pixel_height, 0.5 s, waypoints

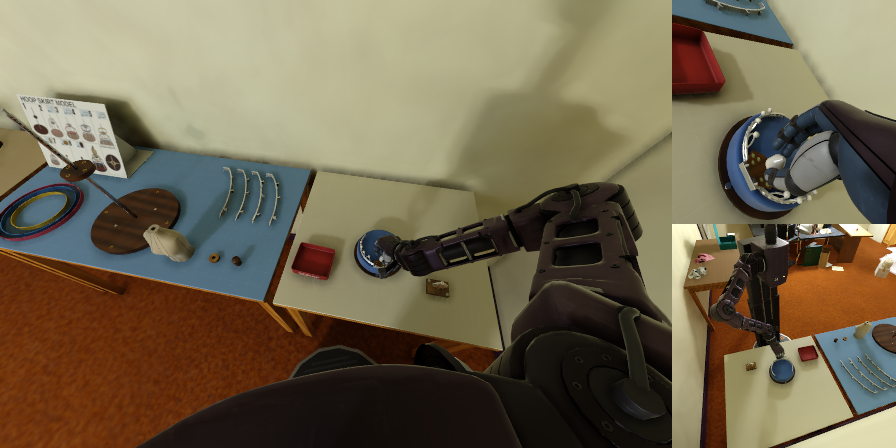R 139 638 309, -1 100 0, -31 0 95, 19, tips 12 24 104, 20 55 105, 6 55 105, -8 34 55, -18 33 50. Base. Head -10 56. Camera 753, 0 83 56, 100 0 0

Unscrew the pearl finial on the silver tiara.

R381257114499593499499t500500501i500500500m500500500r500500500l500500500 B500500500 E500499
